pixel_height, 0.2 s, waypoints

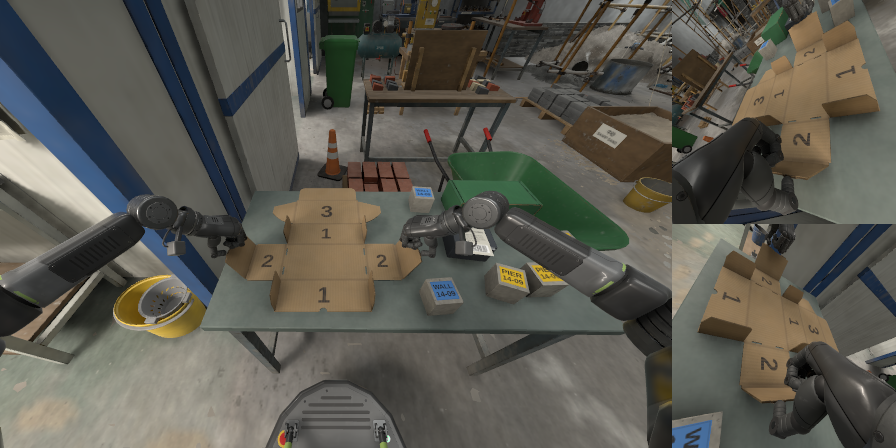R 211 513 376, 1 100 1, -88 0 47, 9, tips 14 15 107, 19 35 72, 6 43 75, -10 40 66, -21 39 60. L -281 513 378, -1 100 1, -84 0 -54, 9, tips 14 -16 107, 19 -35 72, 6 -44 74, -10 -40 66, -21 -39 59. Base. Head 0 45. Camera 600, 0 73 68, 100 0 0

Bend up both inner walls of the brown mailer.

R396251087499500501499t502502499i500500500m500500500r500501500l501500500 L250250086499500499499t503499499i500500500m500500501r500500500l500500500
